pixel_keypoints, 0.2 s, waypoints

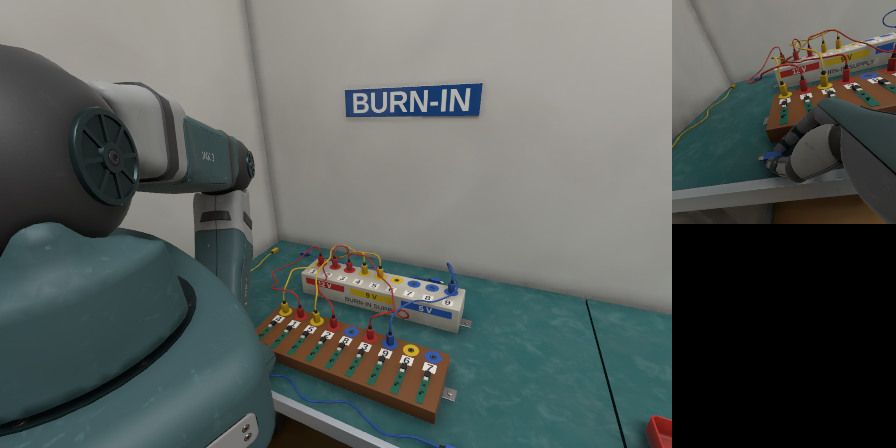R -190 273 655, -55 30 78, 71 -32 63, 0, tips 16 36 124, 16 58 127, 7 44 73. Base. Camera 508, -6 -92 -39

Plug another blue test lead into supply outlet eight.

R425703500400707502406701496t500513495i503483494m500500497 B500500500
